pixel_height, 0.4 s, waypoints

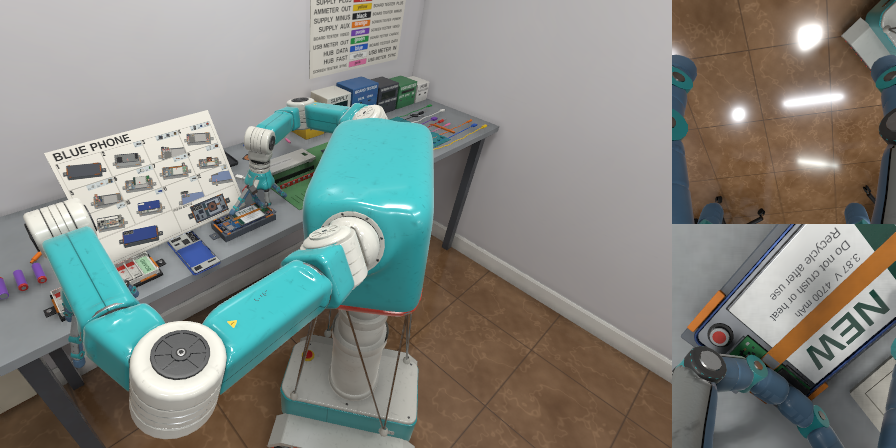R -194 705 973, -6 100 -5, -67 0 74, 0, tips 0 -6 107, 93 0 112, 0 5 107, -93 0 111. L -360 574 425, 0 100 0, 19 0 98, 126, tips 0 73 123, 73 0 123, 0 -73 123, -73 0 123. Base. Camera 729, 3 62 79, 100 -6 0

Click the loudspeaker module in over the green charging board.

R258201036500500500510t500493504i499500501m500509504r497500497 L107323156 B500500500
